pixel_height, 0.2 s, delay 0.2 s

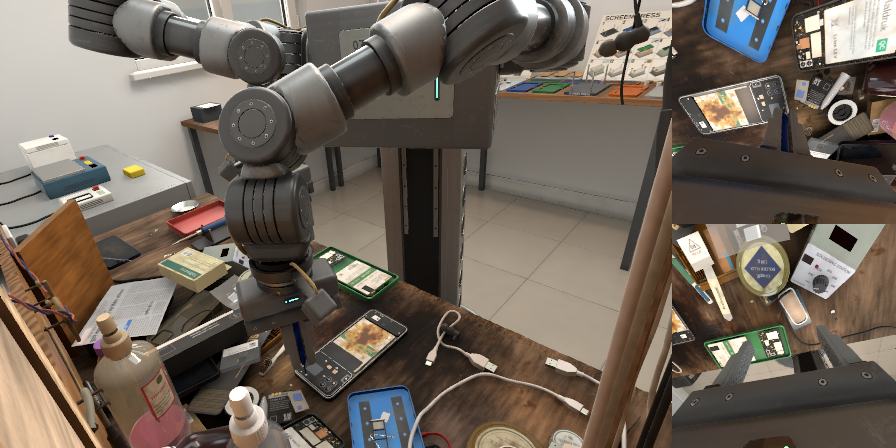R -120 333 636, 0 100 0, -69 0 73, 88. L -87 380 374, 1 100 0, -95 0 -31, 8. Base. Camera 425, -5 47 88, 99 11 0

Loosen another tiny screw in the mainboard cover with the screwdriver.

R290226092 L301354044500608500492 B500500500
